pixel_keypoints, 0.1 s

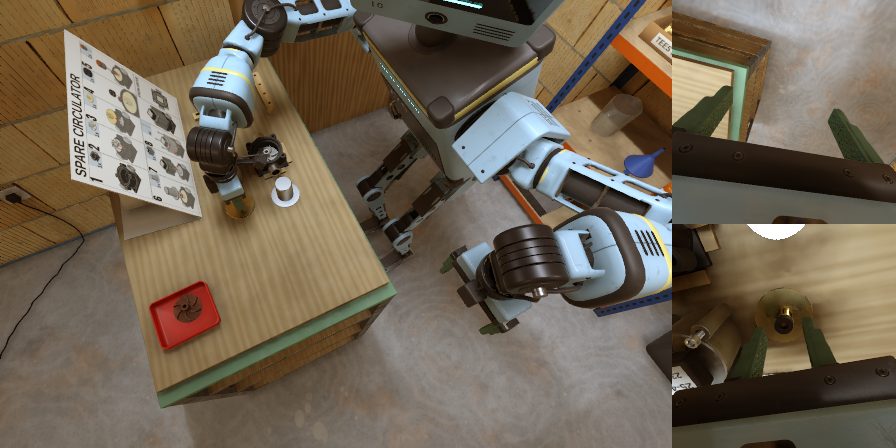R -250 -65 868, -2 42 91, 45 82 -36, 41. L 231 130 614, -3 42 91, 46 81 -36, 110. Base. Camera 838, 3 -41 -91

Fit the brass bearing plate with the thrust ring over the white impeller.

R390426517398450515406478516 L658581500
